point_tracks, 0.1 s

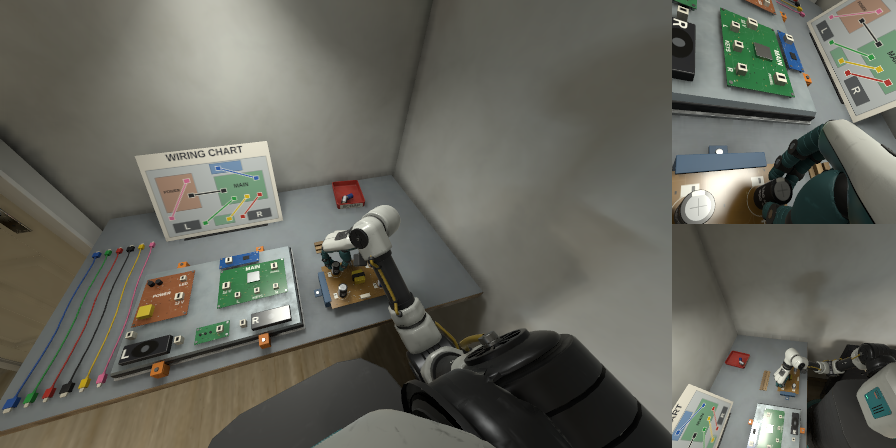R -2 121 667, -2 72 69, -94 -25 24, 17, tips 16 27 125, 24 59 126, 6 58 126, -10 43 56, -22 42 51. Base. Head -25 45. Camera 636, 1 -70 -72
0: (334.9, 236.3, 0.584)
1: (340.0, 265.6, 0.663)
2: (328.6, 262.0, 0.671)
3: (0.016, 0.027, 0.125)
4: (0.024, 0.059, 0.126)
5: (0.006, 0.058, 0.126)
6: (-0.010, 0.043, 0.056)
7: (-0.022, 0.042, 0.051)
base: (0.000, 0.000, 0.000)
head: (-0.436, 0.784)

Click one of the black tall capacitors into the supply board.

0: (334.9, 237.8, 0.588)
1: (337.6, 266.0, 0.668)
2: (330.9, 263.9, 0.673)
3: (0.017, 0.047, 0.119)
4: (0.022, 0.049, 0.123)
5: (0.005, 0.049, 0.122)
7: (-0.021, 0.041, 0.051)
head: (-0.437, 0.783)
